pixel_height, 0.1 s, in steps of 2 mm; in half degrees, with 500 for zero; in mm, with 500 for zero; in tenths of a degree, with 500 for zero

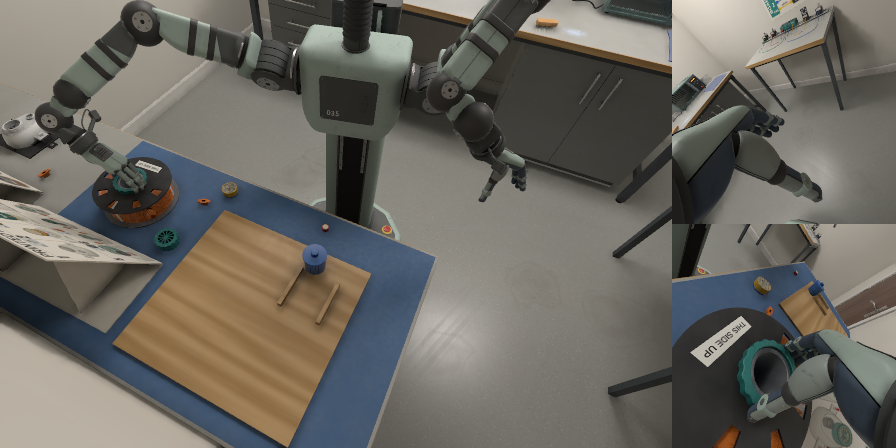R -530 724 644, 1 100 0, 92 -1 -38, 81, tips 12 -7 104, 17 86 105, 4 86 106, -11 84 102. L 372 590 505, 11 96 -28, -93 0 -36, 81, tips 13 10 103, 18 -89 104, 3 -89 105, -11 -90 102. Base. Camera 1631, 2 82 57, 100 -2 0

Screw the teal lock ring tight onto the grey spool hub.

R128179453500500500483t502539501i500478504m500491501r500499500 L501191521 B500500500
